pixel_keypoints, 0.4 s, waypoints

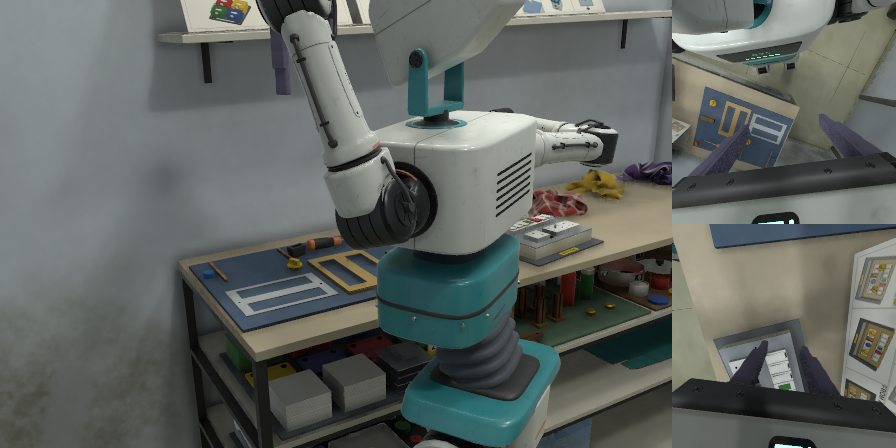R 441 -24 1780, 5 95 31, -23 -30 93, 59. L -51 -249 1156, 3 95 31, -54 28 -79, 128. Base. Camera 634, -4 -95 -31

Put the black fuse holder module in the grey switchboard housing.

R606425496607496495604483496 L467183500 B500500500
